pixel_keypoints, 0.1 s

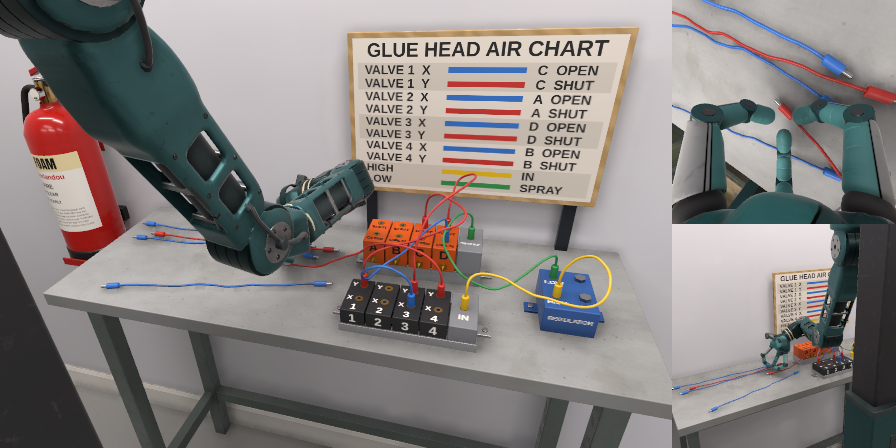R -107 58 946, -33 72 61, 84 52 -17, 24, tips 0 -20 136, 17 10 136, -17 10 136. Base. Camera 534, -5 -87 -48

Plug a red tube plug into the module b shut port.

R464478499438531502457552500t500500500i500500500m499500500
